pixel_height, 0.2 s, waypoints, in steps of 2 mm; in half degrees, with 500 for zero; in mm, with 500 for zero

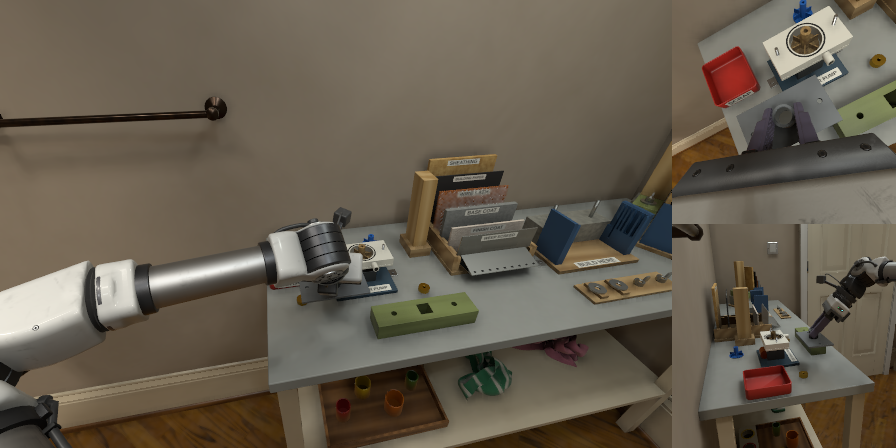R -6 423 469, 6 77 63, 100 -1 -9, 28. Camera 1341, 0 54 84, 100 0 0

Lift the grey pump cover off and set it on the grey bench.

R319299441499500500472
